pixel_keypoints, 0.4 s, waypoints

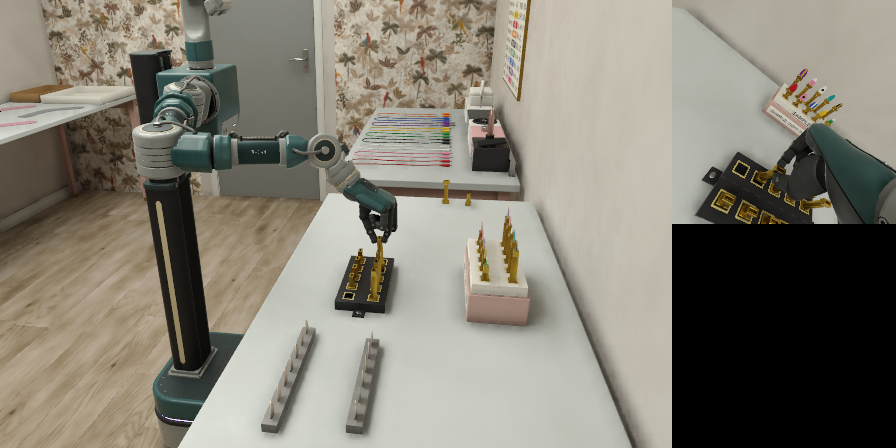R 95 28 1171, 9 93 36, 97 0 -23, 0, tips 15 34 125, 16 55 126, 6 44 71, -9 40 63, -22 39 57. Base. Camera 579, -2 -92 -39

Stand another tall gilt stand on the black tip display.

R544440500541520500548520501t500503500i500496499m500500500r500500501l500500500
